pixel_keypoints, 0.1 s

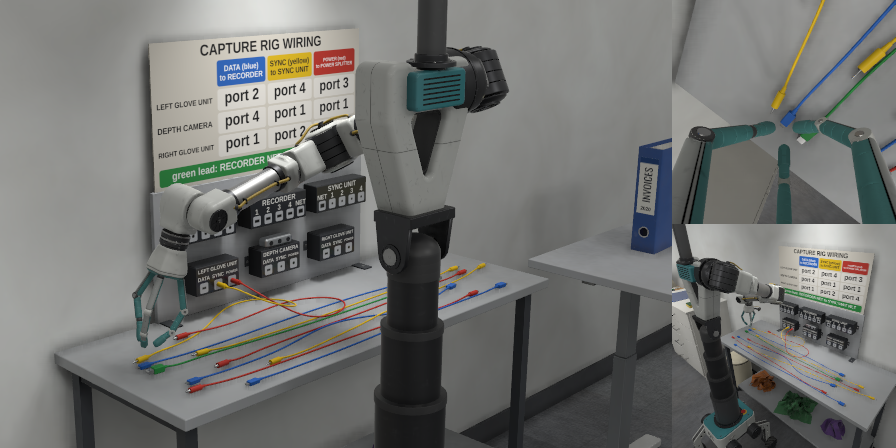R -387 238 2120, -28 95 14, 77 31 -56, 25, tips 0 -19 199, 16 9 199, -17 10 200. Base. Camera 843, 1 -97 -26

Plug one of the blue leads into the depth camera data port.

R328596501305671502322684500t500500500i500501501m501500500 B500500500
